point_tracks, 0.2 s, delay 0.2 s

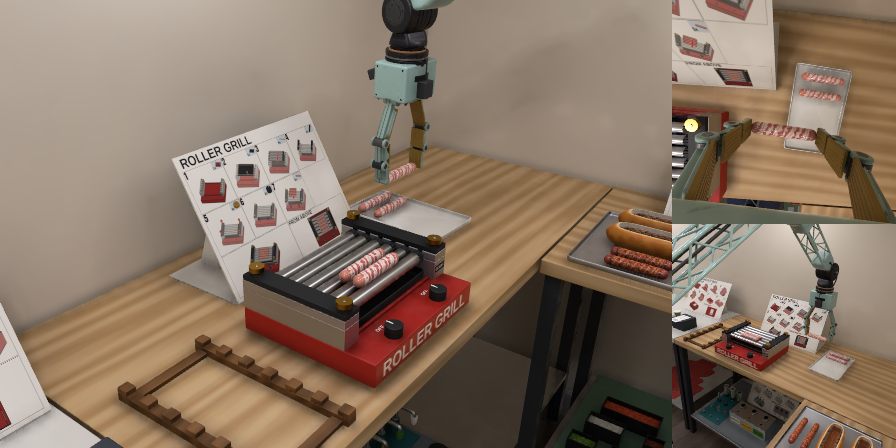R 142 -127 1510, -2 90 44, 63 -33 70, 123. Base. Camera 688, 1 -91 -42
0: (401.8, 114.5, 1.457)
1: (379.6, 175.3, 1.460)
2: (415.8, 158.2, 1.560)
base: (0.000, 0.000, 0.000)

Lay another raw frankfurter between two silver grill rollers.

0: (386.2, 126.8, 1.351)
1: (363.9, 192.5, 1.351)
2: (402.1, 173.5, 1.451)
